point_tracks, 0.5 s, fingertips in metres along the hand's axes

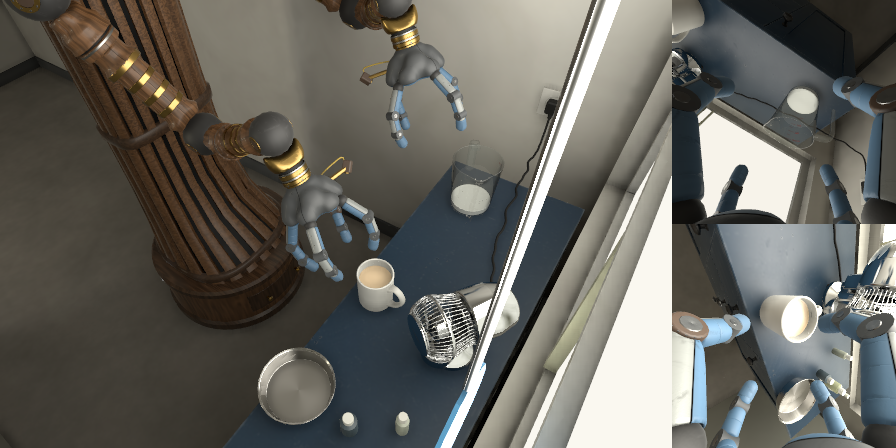R 11 61 958, 46 80 38, -15 49 -86, 118, tips 0 -69 179, 69 0 179, 0 69 179, -69 0 179. L 218 -233 1068, 36 84 40, -52 -18 84, 162, tips 0 90 179, 90 0 179, 0 -91 179, -91 0 179. Camera 900, -7 -66 -75
0: (312.4, 205.1, 0.912)
1: (344.7, 235.1, 1.017)
2: (335.0, 271.8, 0.899)
3 thumb: (0.000, -0.069, 0.179)
4 index: (0.069, 0.000, 0.179)
5 middle: (0.000, 0.069, 0.179)
6 ring: (-0.069, 0.000, 0.179)
10: (414.5, 71.6, 1.019)
11: (404.1, 122.3, 1.144)
12: (458.8, 122.0, 0.992)
13 thumb: (0.000, 0.090, 0.179)
14 index: (0.090, 0.000, 0.179)
15 middle: (0.000, -0.091, 0.179)
16 ring: (-0.091, 0.000, 0.179)

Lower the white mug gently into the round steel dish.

0: (343.2, 199.7, 0.886)
1: (366.3, 231.1, 0.999)
2: (365.7, 268.6, 0.879)
10: (414.4, 71.6, 1.019)
11: (404.0, 122.2, 1.144)
12: (458.7, 122.1, 0.991)
14 index: (0.091, 0.000, 0.179)
